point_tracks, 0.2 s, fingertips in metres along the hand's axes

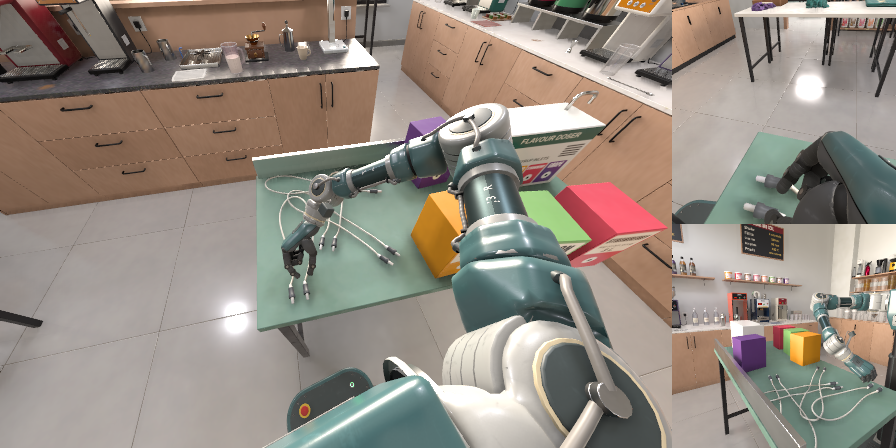R -86 128 590, 18 95 27, -97 21 -10, 8, tips 16 31 124, 16 63 124, 6 44 74, -10 40 66, -21 39 59. Base. Camera 611, 0 -61 -80
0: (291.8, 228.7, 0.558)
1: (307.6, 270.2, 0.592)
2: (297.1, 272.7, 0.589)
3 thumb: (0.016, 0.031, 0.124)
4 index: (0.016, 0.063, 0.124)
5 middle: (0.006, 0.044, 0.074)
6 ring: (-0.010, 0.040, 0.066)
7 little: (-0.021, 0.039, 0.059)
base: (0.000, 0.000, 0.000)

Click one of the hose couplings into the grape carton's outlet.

0: (279.9, 238.4, 0.562)
1: (295.7, 279.0, 0.597)
2: (288.3, 281.0, 0.595)
3 thumb: (0.016, 0.042, 0.120)
4 index: (0.017, 0.053, 0.121)
5 middle: (0.006, 0.044, 0.072)
6 ring: (-0.010, 0.040, 0.064)
7 little: (-0.021, 0.040, 0.058)
